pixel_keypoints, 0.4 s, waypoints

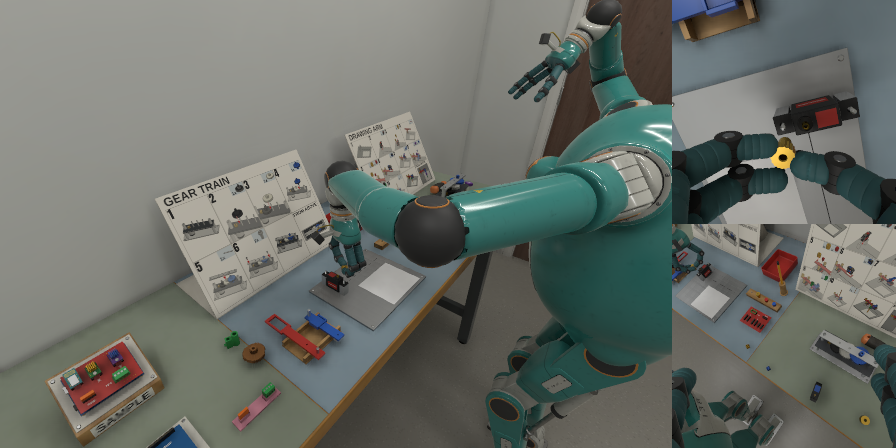R 527 -358 946, -61 70 37, 6 -43 90, 126, tips 0 -75 146, 12 74 147, -12 74 147. L 25 110 824, 5 88 48, -52 -39 76, 4, tips 0 13 129, 12 -12 131, -12 -5 129. Base. Camera 589, -2 -86 -51

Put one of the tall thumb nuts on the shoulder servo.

R725249500 L505506501507569494510574501t500497498i500506498m500500500 B500500500
